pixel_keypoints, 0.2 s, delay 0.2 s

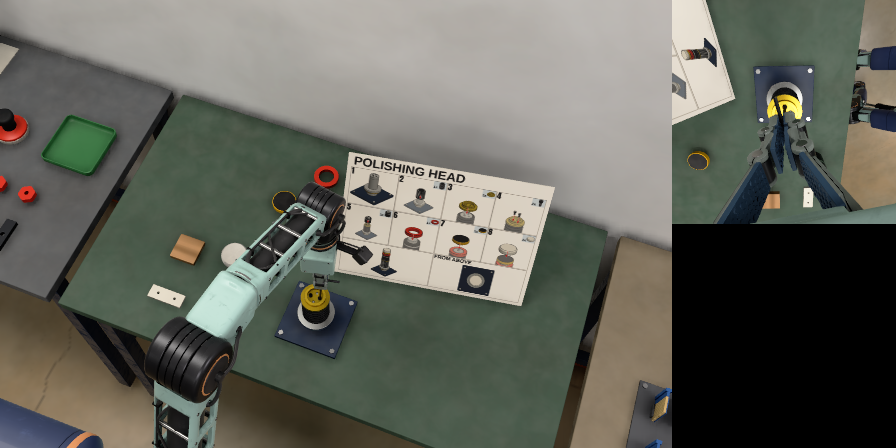R -28 107 1527, -1 48 88, -12 87 -48, 3. Base. Camera 1614, 0 -48 -88

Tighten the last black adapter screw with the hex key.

R483544500487580498480588502
